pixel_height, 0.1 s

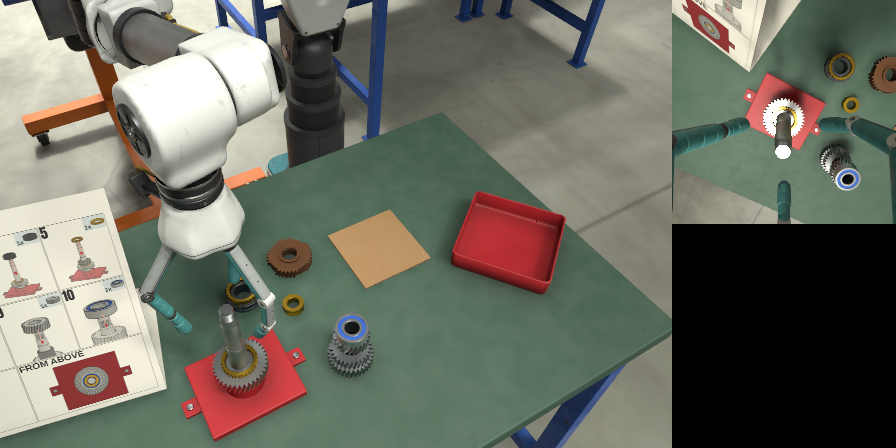R -136 579 380, 0 100 0, 90 0 44, 85, tips 0 -49 200, 42 25 199, -42 25 200. Base. Camera 765, 0 75 67, 100 1 0

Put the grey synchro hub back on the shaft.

R221258231500500500491t500504500i496497501m504497500 B500500500
